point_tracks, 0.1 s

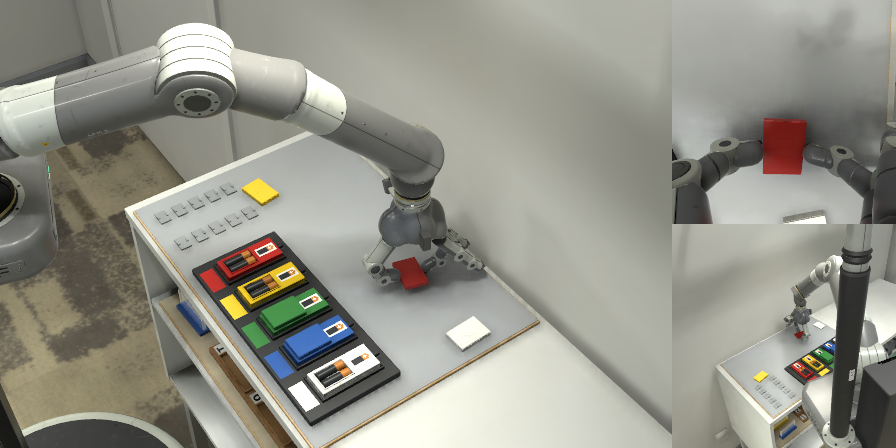R 132 88 1666, 4 72 70, 94 -26 21, 39, tips 0 -33 158, 30 116 165, 0 30 160, -30 117 164. Base. Camera 1248, -2 -72 -69
0: (410.8, 224.2, 1.582)
1: (394.3, 277.4, 1.659)
2: (425.3, 268.2, 1.672)
3: (0.000, -0.033, 0.158)
4: (0.030, 0.116, 0.165)
5: (0.000, 0.030, 0.160)
6: (-0.030, 0.117, 0.164)
base: (0.000, 0.000, 0.000)

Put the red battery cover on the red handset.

0: (411.0, 221.3, 1.577)
1: (395.2, 274.5, 1.655)
2: (424.7, 265.7, 1.667)
3: (0.000, -0.032, 0.157)
4: (0.030, 0.119, 0.161)
5: (0.000, 0.028, 0.159)
6: (-0.030, 0.119, 0.162)
